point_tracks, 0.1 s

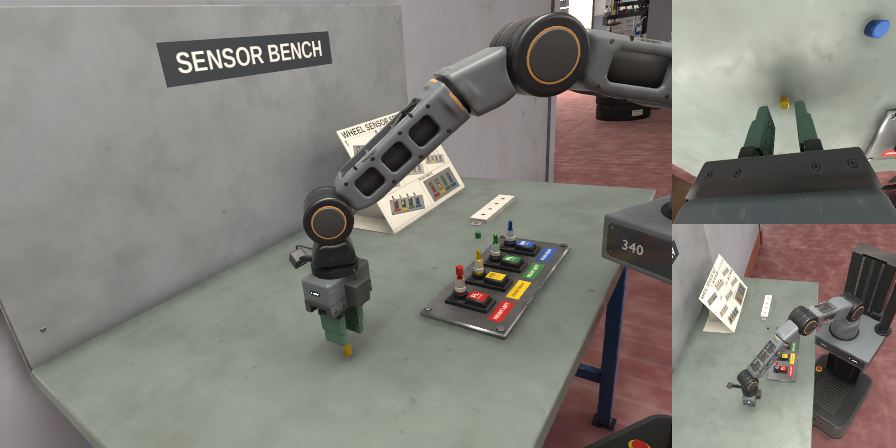R 13 162 686, 13 93 34, 64 -34 69, 28. Base. Camera 435, -13 -93 -34
0: (332.9, 257.5, 0.646)
1: (333.2, 335.8, 0.670)
2: (352.6, 320.2, 0.703)
base: (0.000, 0.000, 0.000)

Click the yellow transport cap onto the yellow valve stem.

0: (333.4, 261.3, 0.648)
1: (333.7, 339.2, 0.672)
2: (353.0, 323.5, 0.705)
